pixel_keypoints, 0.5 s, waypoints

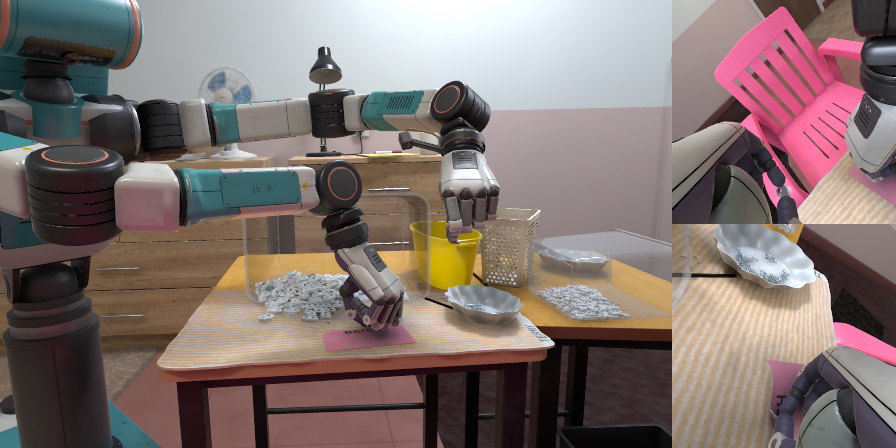R 44 160 714, -24 93 29, 88 33 -33, 0, tips 18 41 103, 20 52 102, 6 33 80, -8 30 72, -17 30 63. L 170 29 681, 2 98 18, 14 -18 97, 0, tips 18 -34 104, 19 -61 105, 7 -33 77, -8 -30 69, -17 -31 61. Camera 285, -2 -99 -17

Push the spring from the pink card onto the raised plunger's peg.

R548547502521648511535659505t500497501i499505502m500502504r499501504l500501503 L618403500616525503617531497t500497498i500503498m500500500r500500499l501500501
